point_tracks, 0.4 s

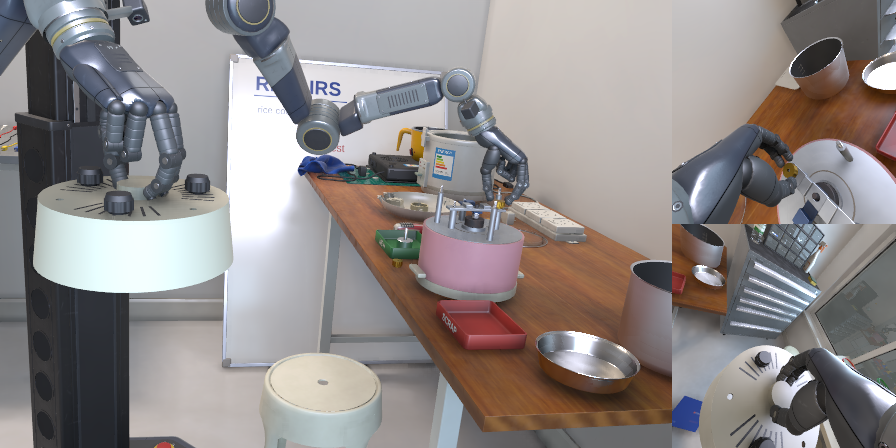R -202 -45 645, -9 96 28, 89 20 -41, 32, tips 14 23 124, 24 69 125, 6 71 125, -10 43 56, -22 42 51. L 328 -56 1254, -10 95 29, -98 -15 17, 20, tips 14 -29 124, 24 -64 125, 6 -64 125, -10 -43 56, -22 -42 51. Base. Camera 460, 9 -96 -28
0: (138.2, 59.2, 0.611)
1: (119.1, 175.1, 0.655)
2: (157.4, 183.9, 0.634)
3: (0.014, 0.023, 0.124)
4: (0.024, 0.069, 0.125)
5: (0.006, 0.071, 0.125)
6: (-0.010, 0.043, 0.056)
7: (-0.022, 0.042, 0.051)
10: (509.7, 135.4, 1.220)
11: (488.9, 193.7, 1.258)
12: (509.5, 196.5, 1.251)
13: (0.014, -0.029, 0.124)
14: (0.024, -0.064, 0.125)
15: (0.006, -0.064, 0.125)
16: (-0.010, -0.043, 0.056)
17: (-0.022, -0.042, 0.051)
base: (0.000, 0.000, 0.000)

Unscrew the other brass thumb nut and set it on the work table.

0: (139.0, 58.6, 0.611)
1: (125.4, 175.8, 0.652)
2: (152.4, 182.1, 0.637)
3: (0.017, 0.050, 0.116)
4: (0.022, 0.056, 0.121)
5: (0.006, 0.058, 0.120)
7: (-0.021, 0.041, 0.052)
10: (510.1, 135.4, 1.222)
11: (492.6, 192.4, 1.273)
12: (506.7, 197.8, 1.238)
13: (0.015, -0.029, 0.124)
14: (0.023, -0.066, 0.125)
15: (0.006, -0.065, 0.125)
16: (-0.010, -0.040, 0.064)
17: (-0.022, -0.040, 0.056)
